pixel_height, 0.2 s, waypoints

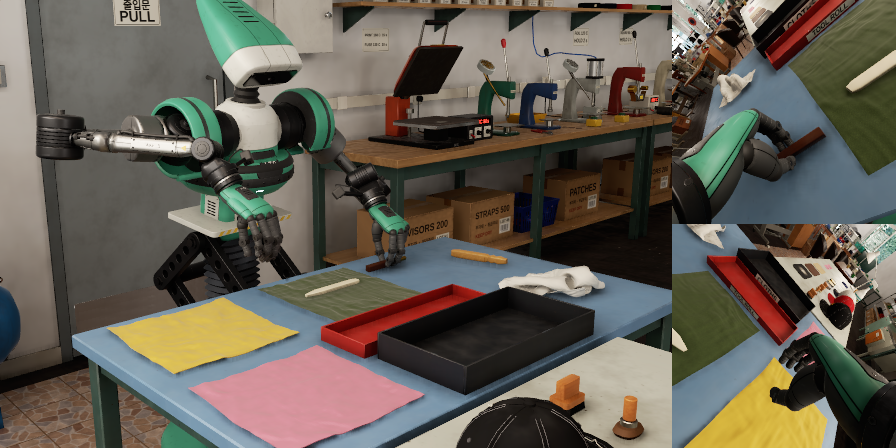R -156 408 1471, 0 100 0, 86 0 -51, 40, tips 15 20 124, 21 74 126, 4 74 126, -12 75 122, -27 77 109. L 121 536 1840, -1 100 -1, -67 0 75, 11, tips 15 -31 124, 24 -57 125, 7 -57 125, -9 -40 58, -21 -39 53. Base. Camera 555, 0 23 97, 100 1 0

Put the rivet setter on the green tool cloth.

R258251147500500500501t500500500i500500500m500500500r500500500l500500500 L386254033500500500489t501487496i499505498m499507497r500499499l500499499
